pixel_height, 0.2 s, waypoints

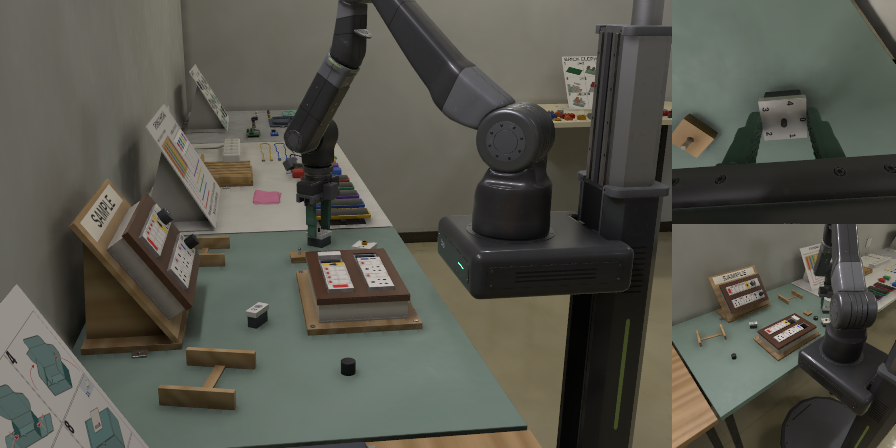R -43 505 1641, 0 100 0, 55 0 83, 44. Base. Camera 544, 0 29 96, 100 1 0

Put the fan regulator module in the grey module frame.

R318221057500500500490 B500500500
